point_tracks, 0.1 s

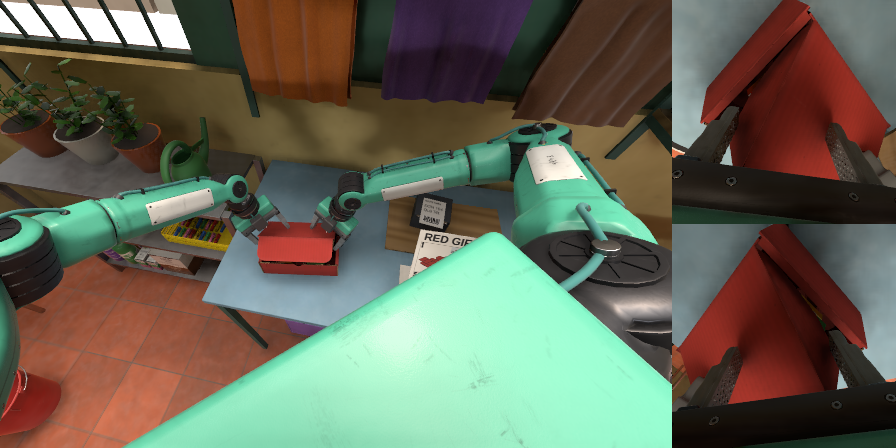R -32 35 796, -34 54 77, 75 65 -13, 84. L -188 30 798, 34 56 76, 79 -61 9, 84. Base. Head -30 54. Camera 790, 0 -58 -81
0: (338.5, 211.5, 0.704)
1: (311.4, 223.1, 0.803)
2: (337.4, 246.2, 0.789)
10: (248.7, 209.2, 0.707)
11: (286.3, 222.4, 0.803)
12: (258.1, 243.8, 0.794)
base: (0.000, 0.000, 0.000)
head: (-0.521, 0.944)

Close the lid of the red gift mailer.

0: (338.2, 212.1, 0.707)
1: (311.6, 223.9, 0.806)
2: (337.4, 246.7, 0.792)
10: (248.8, 209.5, 0.709)
11: (286.1, 222.8, 0.805)
12: (258.1, 244.0, 0.795)
